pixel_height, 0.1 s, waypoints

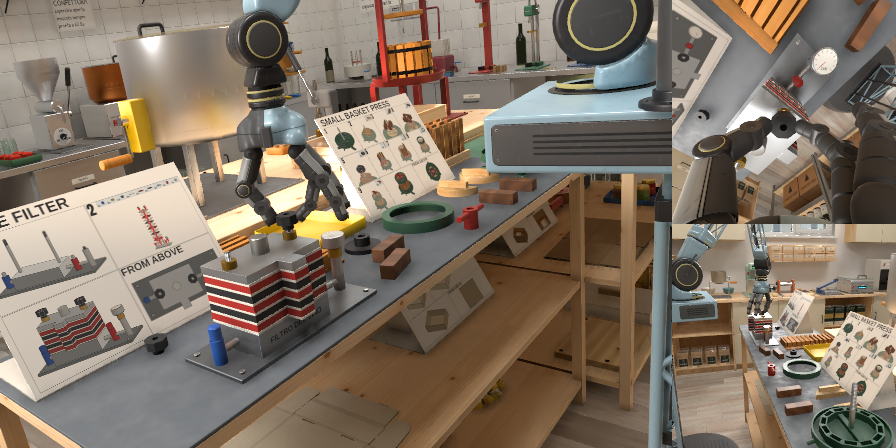R -122 275 974, 0 100 0, 100 0 -3, 29, tips 0 -28 175, 30 97 176, 0 24 177, -30 95 176. Base. Camera 472, -4 30 95, 99 13 0

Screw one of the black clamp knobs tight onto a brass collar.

R285210197500542500486t500520492i500498501m500470488r500500500 B500500500
